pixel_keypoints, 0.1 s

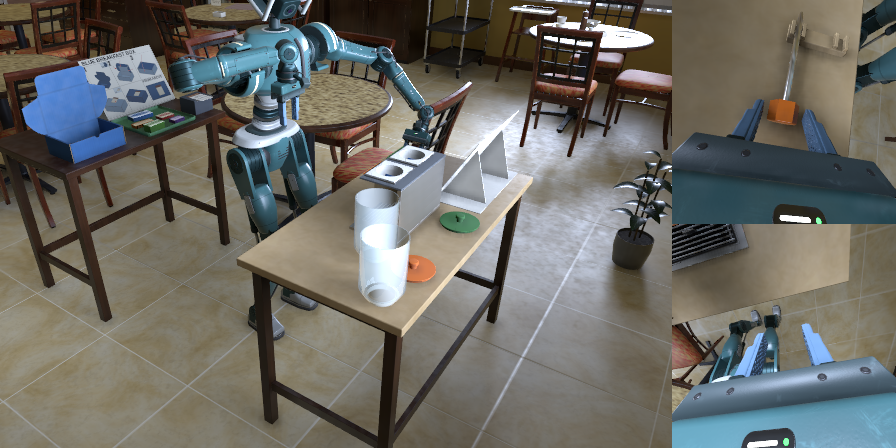R -147 -333 1763, 0 86 52, -57 42 -71, 49. L 315 -282 2405, -35 94 -5, -84 -29 46, 55. Base. Camera 1009, 1 -86 -51

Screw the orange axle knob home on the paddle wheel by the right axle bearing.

L581363500564399500579405500
